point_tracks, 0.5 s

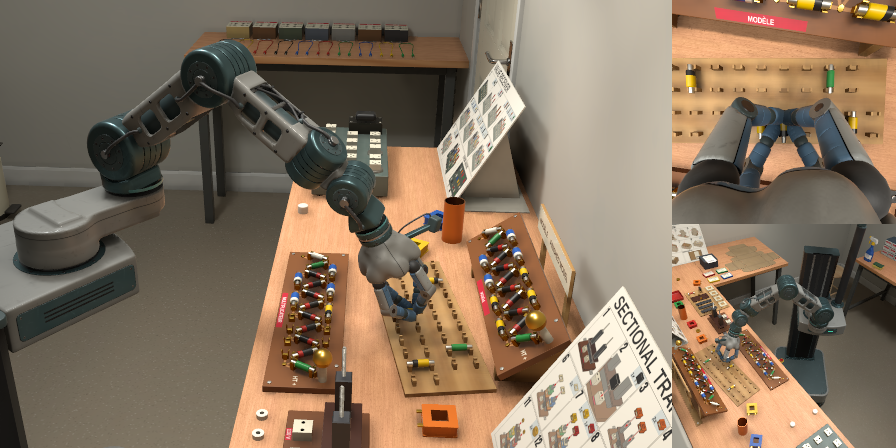R 139 146 1387, 44 78 44, -56 62 -55, 8, tips 0 -10 152, 8 0 151, 0 17 156, -18 0 156. Base. Camera 794, 1 -90 -44
0: (385.7, 253.7, 1.334)
1: (417.5, 300.4, 1.394)
2: (409.5, 311.2, 1.379)
3: (0.000, -0.010, 0.152)
4: (0.008, 0.000, 0.151)
5: (0.000, 0.017, 0.156)
6: (-0.018, 0.000, 0.156)
base: (0.000, 0.000, 0.000)

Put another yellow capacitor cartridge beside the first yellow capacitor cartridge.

0: (371.9, 231.6, 1.308)
1: (399.8, 279.9, 1.375)
2: (395.9, 287.8, 1.362)
3: (0.000, 0.003, 0.144)
4: (-0.014, 0.000, 0.136)
5: (0.000, -0.014, 0.135)
6: (0.015, 0.000, 0.134)
